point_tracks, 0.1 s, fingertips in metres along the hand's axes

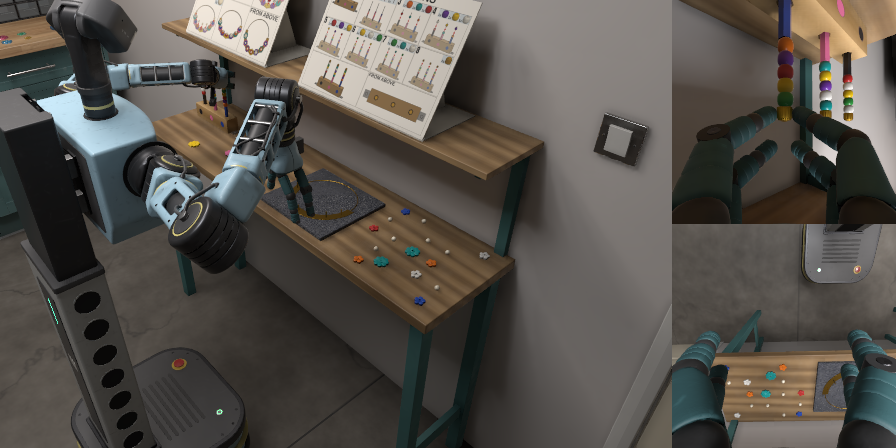R -108 -49 1156, -1 81 58, -66 -44 60, 112, tips 19 -66 131, 19 66 131, -19 66 131, -19 -66 131. L -378 -479 1917, 9 -13 99, -99 -7 8, 12, tips 19 14 131, 19 -14 131, -19 -14 131, -19 15 131. Base. Camera 1706, 1 -81 -58
0: (278.9, 145.8, 1.086)
1: (302.1, 212.8, 1.116)
2: (262.6, 185.5, 1.195)
3 thumb: (0.019, -0.066, 0.131)
4 index: (0.019, 0.066, 0.131)
5 middle: (-0.019, 0.066, 0.131)
6 ring: (-0.019, -0.066, 0.131)
10: (211.3, 75.7, 1.798)
11: (217.6, 79.9, 1.918)
12: (227.0, 80.3, 1.915)
13 thumb: (0.019, 0.014, 0.131)
14 index: (0.019, -0.014, 0.131)
15 middle: (-0.019, -0.014, 0.131)
16 ring: (-0.019, 0.015, 0.131)
base: (0.000, 0.000, 0.000)

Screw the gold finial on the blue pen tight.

0: (279.2, 145.8, 1.086)
1: (302.3, 212.8, 1.116)
2: (262.8, 185.5, 1.196)
10: (211.4, 75.8, 1.799)
11: (219.3, 80.1, 1.919)
12: (225.1, 80.4, 1.917)
13 thumb: (0.018, 0.014, 0.131)
14 index: (0.019, -0.013, 0.131)
15 middle: (-0.019, -0.010, 0.131)
16 ring: (-0.019, 0.011, 0.131)
